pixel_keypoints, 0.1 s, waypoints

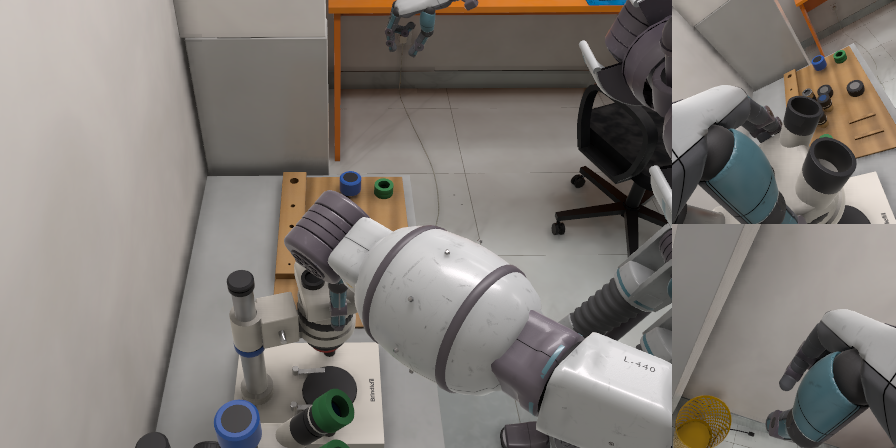R 166 -435 1636, -17 68 71, -97 -24 0, 15, tips 22 33 154, 23 83 155, 9 55 93. L -16 92 1008, 0 71 70, 26 68 -69, 114, tips 22 9 153, 34 -125 155, 9 -125 154. Base. Camera 1893, 0 -71 -70

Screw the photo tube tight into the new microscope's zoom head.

R578168500575238500558232500t500500500i500500500m500500500 L489501497499635498478541496t500498500i500501500m500502500 B500500500
